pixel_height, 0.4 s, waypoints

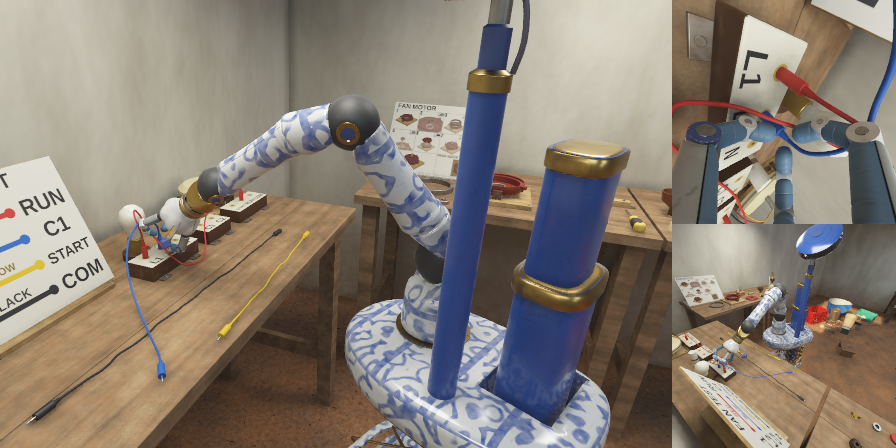R -404 466 1002, -66 64 38, -55 -77 33, 20, tips 0 -18 133, 15 9 132, -15 9 132. Base. Camera 542, 1 39 92, 100 -3 0

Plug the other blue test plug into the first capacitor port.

R167223125474517487503t500499500i501501501m499501501 B500500500
